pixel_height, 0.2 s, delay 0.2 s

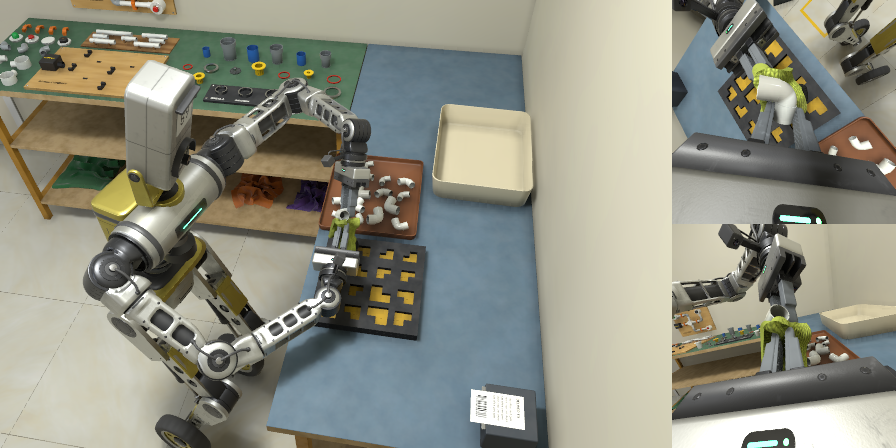R 0 1113 1027, 19 -20 96, 98 0 -19, 6. L 12 1102 1080, -11 84 -53, -45 44 78, 26. Base. Camera 1292, -1 73 68, 100 2 0

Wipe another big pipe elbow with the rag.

R344228189489500502499 L353211201510579454474 B500500500
